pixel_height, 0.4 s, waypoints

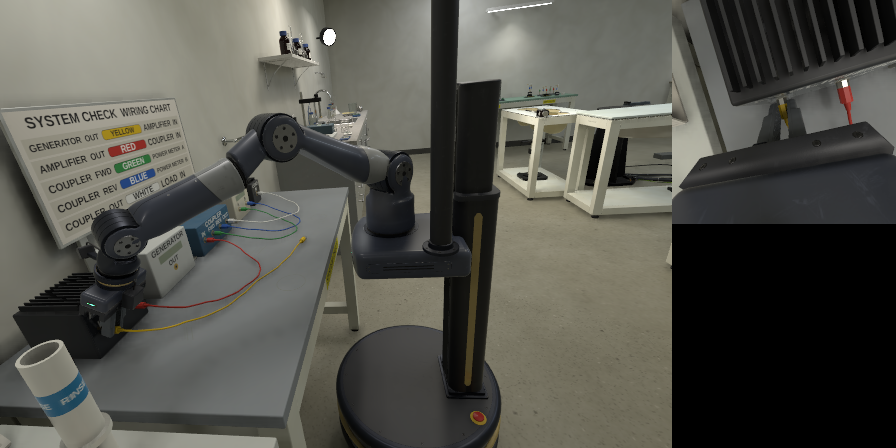R -490 391 526, -44 90 6, 13 -1 99, 13. Base. Camera 444, -4 38 92, 99 10 0

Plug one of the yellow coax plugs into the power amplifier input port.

R112326053499499500515 B500500500
